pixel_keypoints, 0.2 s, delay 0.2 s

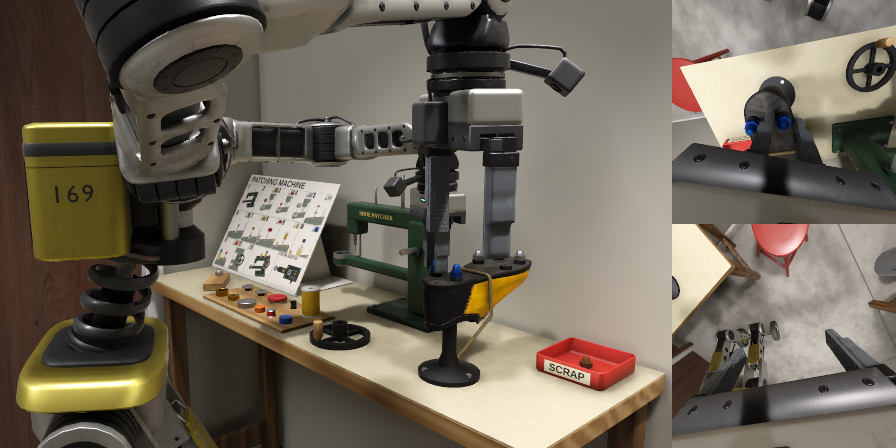R 114 6 544, 1 99 17, 23 16 -96, 110. L 165 65 1005, 1 99 17, -29 -16 94, 27. Base. Camera 426, -1 -99 -17

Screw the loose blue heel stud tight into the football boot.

R629304500 L599449500596555487601559513 B500500500
